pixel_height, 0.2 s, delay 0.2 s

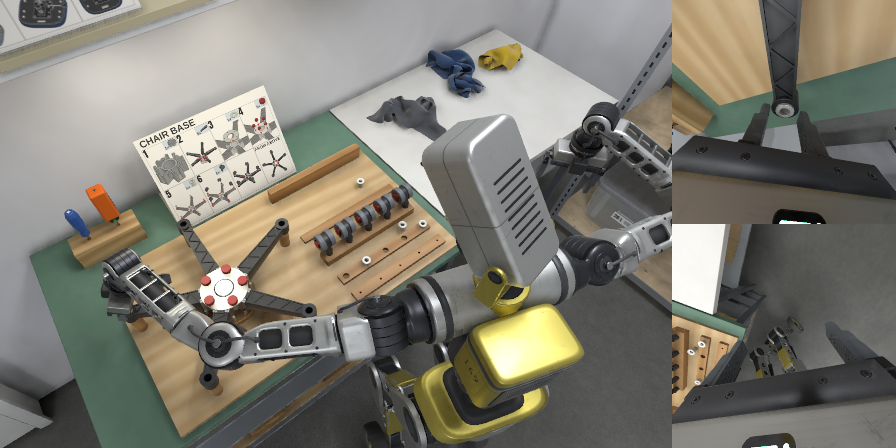R 576 866 747, 0 100 0, 96 0 -29, 110. L -520 991 458, -34 94 -2, 5 0 -100, 39. Base. Camera 1124, 0 81 58, 100 1 0

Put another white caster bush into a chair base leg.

L124305142500501499500
